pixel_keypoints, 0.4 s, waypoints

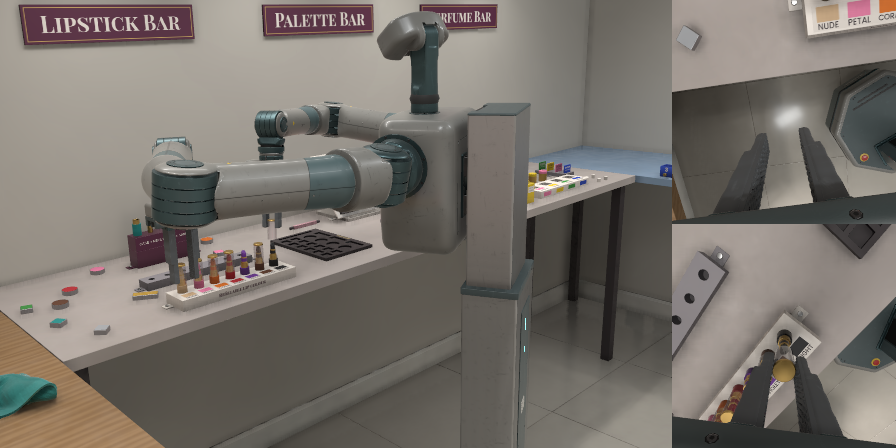R -169 -3 1863, 0 99 15, 95 5 -31, 24. L -323 108 1500, 4 96 26, 74 -20 64, 36. Base. Camera 622, -3 -96 -26

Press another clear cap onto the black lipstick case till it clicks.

R436444504433510502439511506 L344493500 B500500500
